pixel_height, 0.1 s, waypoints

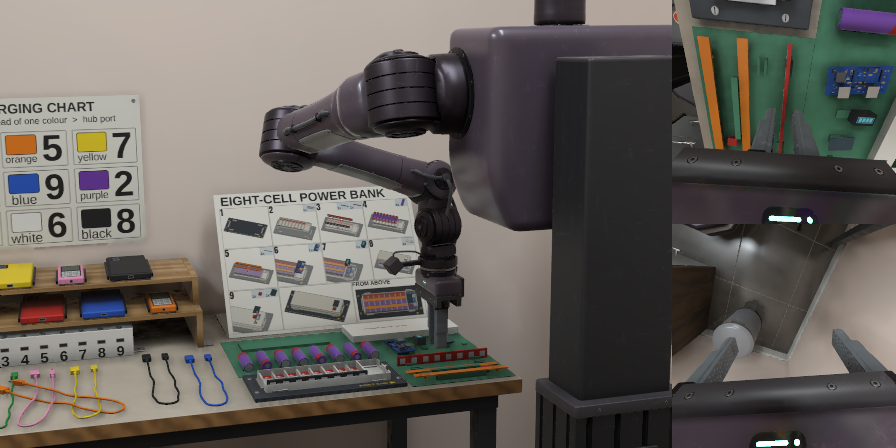R 498 403 2008, 0 100 0, -66 0 75, 110. L 174 533 1739, 0 100 0, -26 0 97, 18. Base. Camera 576, 0 18 98, 100 1 0

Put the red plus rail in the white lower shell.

R583235174500500500500 L436338043500499499500 B500500500
